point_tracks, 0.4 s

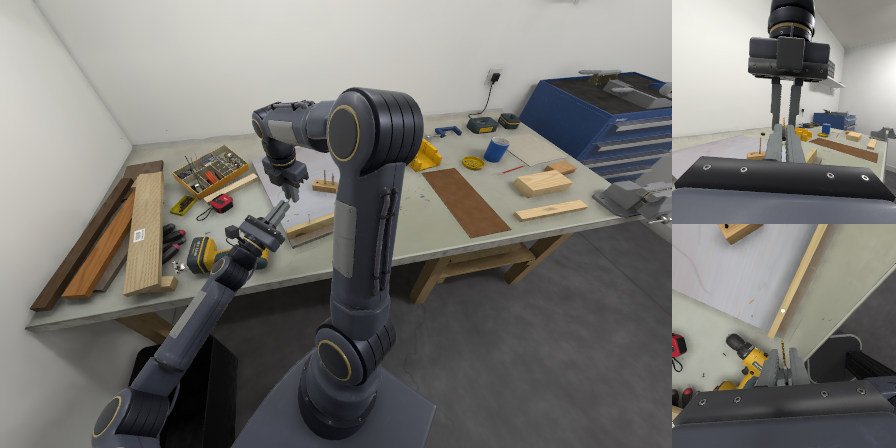R -125 -80 710, 4 61 79, 84 41 -36, 15. L -146 -50 696, 53 -78 34, 84 41 -35, 5. Camera 707, 0 -66 -75
0: (282.3, 160.7, 0.616)
1: (286.3, 192.6, 0.716)
2: (295.8, 197.2, 0.704)
10: (255.3, 239.7, 0.655)
11: (286.1, 206.9, 0.691)
12: (279.3, 203.4, 0.700)

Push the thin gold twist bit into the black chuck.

0: (275.1, 167.3, 0.603)
1: (285.1, 193.4, 0.714)
2: (294.7, 198.0, 0.701)
10: (255.4, 239.6, 0.655)
11: (285.5, 206.5, 0.692)
12: (279.9, 203.7, 0.700)
